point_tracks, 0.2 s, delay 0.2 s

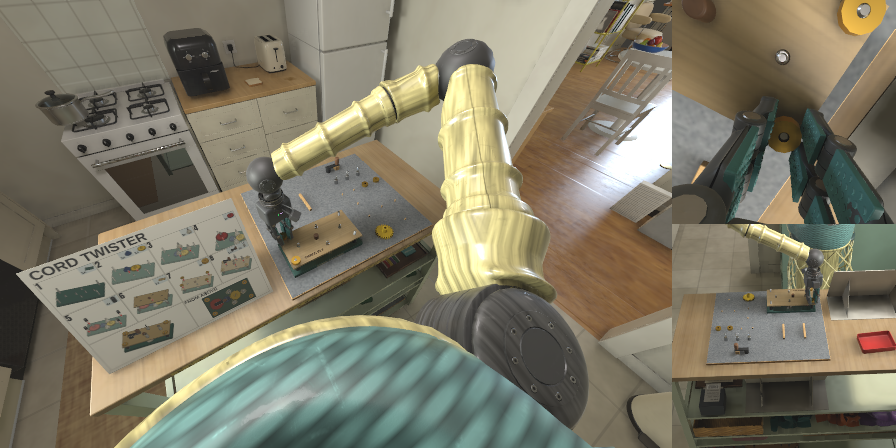R -169 32 763, 0 64 77, -72 53 -44, 23. Base. Head -36 50. Camera 1593, 0 -65 -76
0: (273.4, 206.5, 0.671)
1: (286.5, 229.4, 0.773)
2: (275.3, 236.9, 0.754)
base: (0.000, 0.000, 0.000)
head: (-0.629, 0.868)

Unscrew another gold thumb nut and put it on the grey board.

0: (273.4, 206.4, 0.672)
1: (281.9, 230.6, 0.770)
2: (279.7, 235.6, 0.758)
